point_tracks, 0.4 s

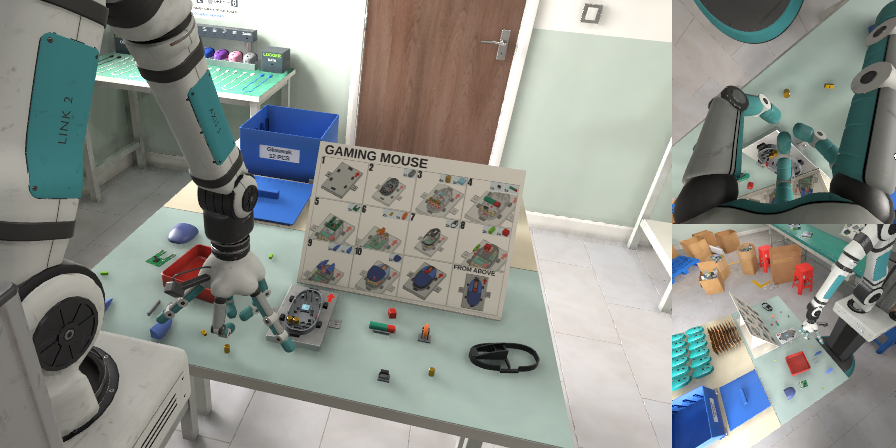R -173 170 884, -6 86 50, 23 -48 85, 22, tips 0 -19 133, 113 -37 129, 11 15 133, -11 15 132, -108 -35 133. Base. Camera 659, 7 -86 -50
0: (230.7, 265.0, 0.823)
1: (228.7, 330.7, 0.866)
2: (238.3, 315.0, 0.901)
3: (0.000, -0.019, 0.133)
4: (0.113, -0.037, 0.129)
5: (0.011, 0.015, 0.133)
6: (-0.011, 0.015, 0.132)
7: (-0.108, -0.035, 0.133)
base: (0.000, 0.000, 0.000)

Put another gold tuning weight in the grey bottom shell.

0: (221.9, 277.8, 0.826)
1: (220.2, 342.7, 0.869)
2: (229.3, 326.2, 0.905)
6: (-0.012, 0.016, 0.132)
7: (-0.113, -0.036, 0.129)
